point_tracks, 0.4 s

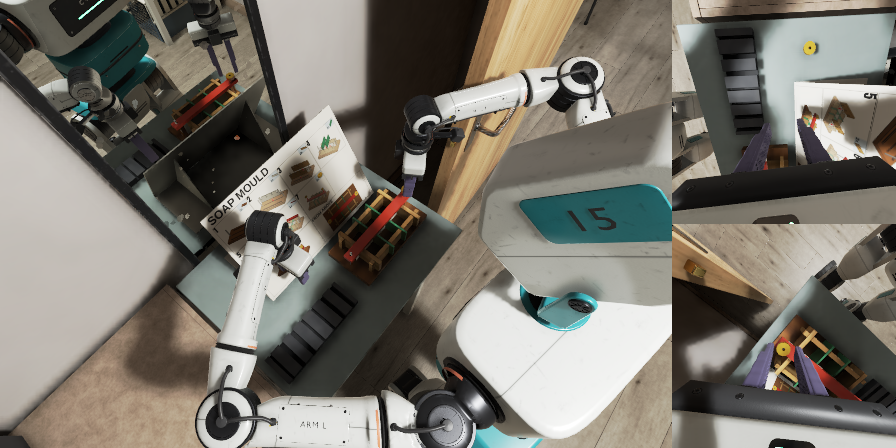R 187 -101 1036, 5 46 89, -16 88 -44, 38. L -98 112 937, 9 40 91, -82 -49 30, 48. Base. Camera 1856, -5 -46 -89
0: (412.9, 155.7, 0.930)
1: (408.2, 174.5, 1.049)
2: (406.5, 193.3, 1.023)
10: (282.4, 254.0, 0.827)
11: (281.9, 263.3, 0.947)
12: (304.7, 278.6, 0.927)
base: (0.000, 0.000, 0.000)

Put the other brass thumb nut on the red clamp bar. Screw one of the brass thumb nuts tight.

0: (412.7, 155.7, 0.930)
1: (408.2, 174.6, 1.050)
2: (406.5, 193.3, 1.024)
10: (234.9, 279.6, 0.815)
11: (237.1, 290.3, 0.930)
12: (262.6, 301.4, 0.915)
